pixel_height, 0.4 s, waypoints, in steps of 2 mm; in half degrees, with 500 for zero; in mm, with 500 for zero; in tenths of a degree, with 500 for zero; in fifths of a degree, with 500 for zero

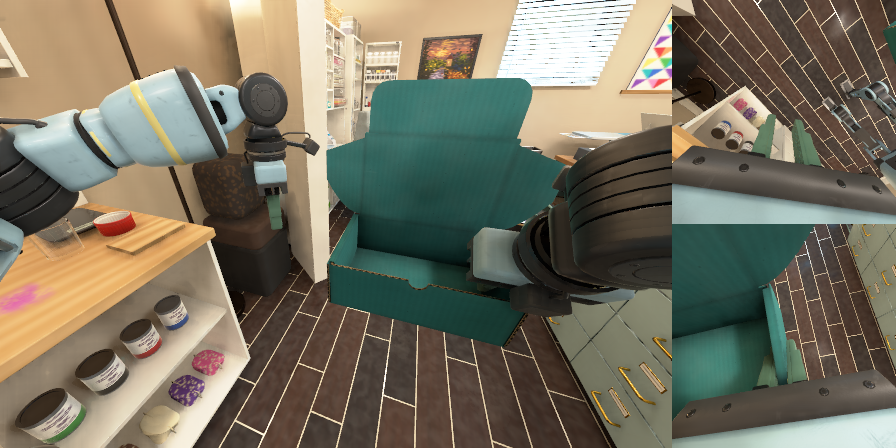R 216 228 226, 17 82 55, 95 0 -31, 9. L -121 216 393, -2 100 -1, 32 0 -95, 24. Base. Head 18 30. Camera 1238, 0 50 87, 100 0 0

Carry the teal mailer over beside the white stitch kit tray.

R491283506501501499491 L273218511500500500500 B527500498 E502499
